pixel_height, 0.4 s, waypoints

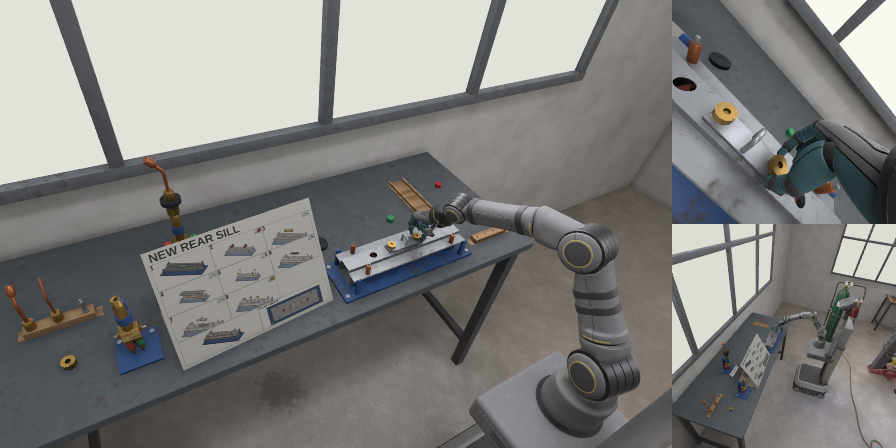R 299 866 914, 0 100 0, -46 0 89, 16, tips 11 20 105, 15 60 105, 6 38 59. Base. Camera 960, 4 67 74, 100 -7 0

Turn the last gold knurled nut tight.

R416235094500500500486t492511499i509489499m500500499
